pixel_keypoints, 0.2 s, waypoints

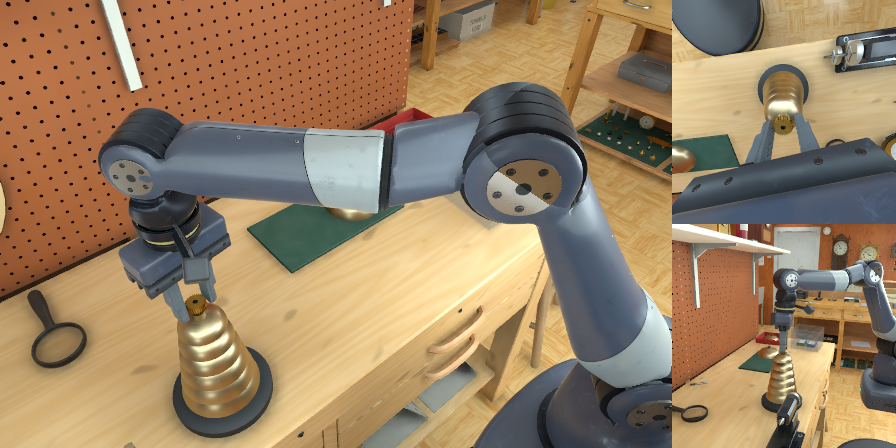R -178 98 637, 1 74 68, -66 51 -55, 32. Base. Camera 715, -2 -74 -67

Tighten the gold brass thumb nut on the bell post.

R337511501368591507349639494
